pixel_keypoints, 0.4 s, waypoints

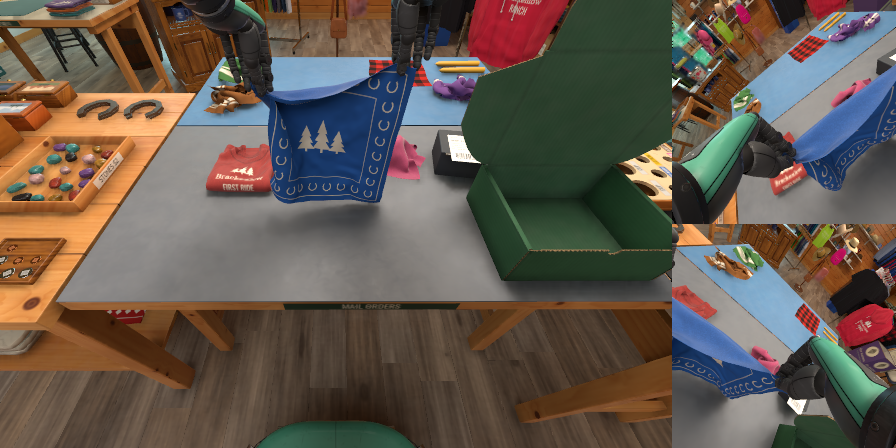R 106 -261 461, 3 64 76, -10 -76 64, 0, tips 15 42 125, 19 52 126, 4 49 125, -13 47 122, -28 49 109. L -126 -240 484, 7 65 76, -8 76 -64, 0, tips 13 -38 125, 25 -47 125, 3 -50 126, -13 -47 122, -27 -49 109. Base. Head 0 43. Camera 500, 0 -65 -76

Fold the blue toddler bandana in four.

R568103402561237420558231423t502521491i500486494m500495497r500500500l500500500 L392179496424309491427302491t504475490i495510496m501508496r500500500l500500500 B500500500
